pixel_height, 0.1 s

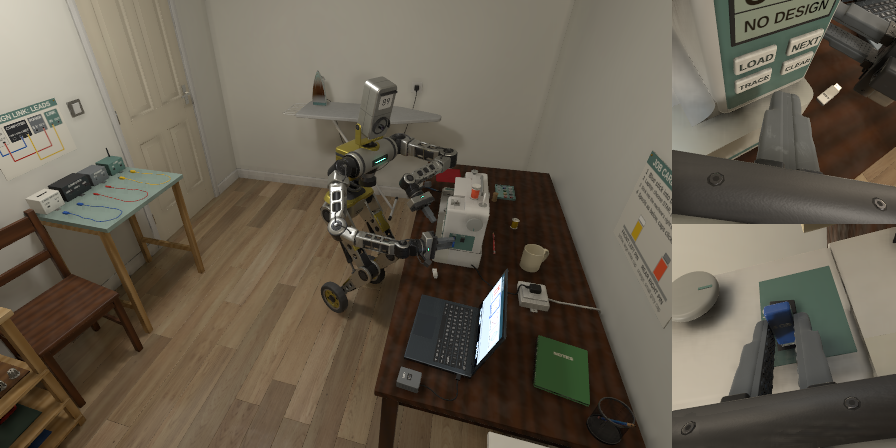R 446 945 1228, 98 0 19, 0 100 0, 17. L 400 923 1366, 47 53 -71, -84 0 -55, 0. Base. Camera 1090, -1 57 82, 100 3 0

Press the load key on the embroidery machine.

R450240145500496500483 L432218168500500500501 B500500500
